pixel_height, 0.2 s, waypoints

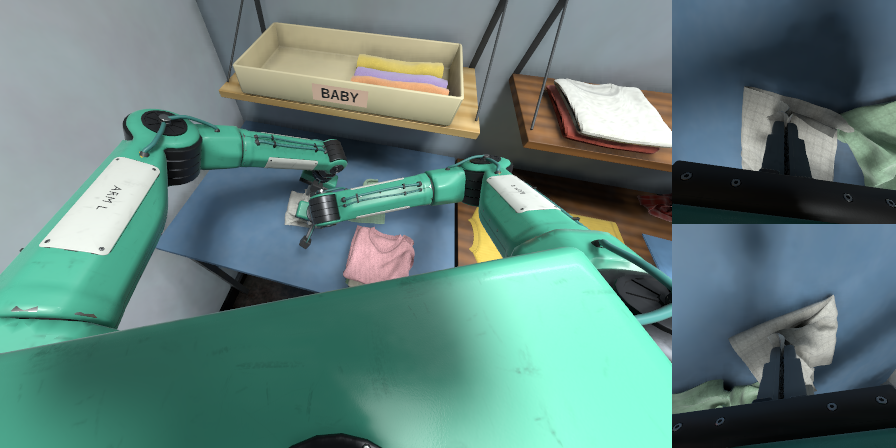R -87 638 394, -29 86 43, -93 -36 10, 2. L -92 635 495, -39 91 12, 90 41 -17, 2. Base. Camera 687, 0 87 50, 100 0 0

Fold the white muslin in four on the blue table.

R311218043495501492501 L310192047499500493501 B500500500
